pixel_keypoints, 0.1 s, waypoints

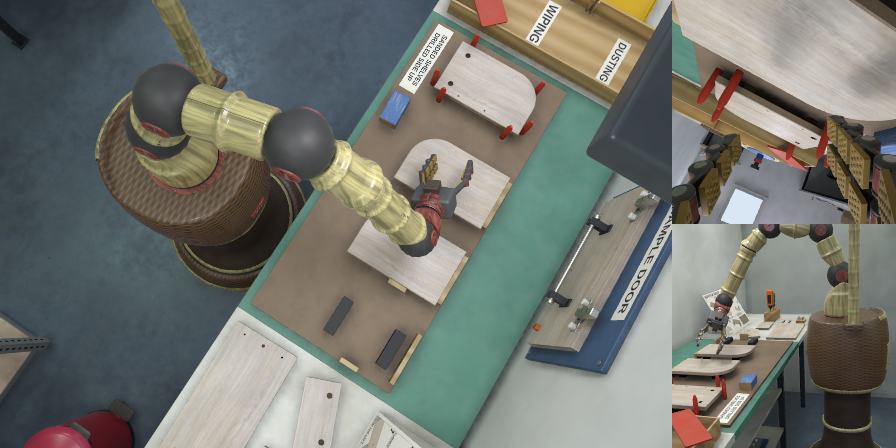R 281 -142 1322, 40 -62 68, -89 -9 44, 76. Base. Camera 1417, 0 -18 -98

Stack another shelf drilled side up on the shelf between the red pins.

R586481491621445494584424480 B500500500
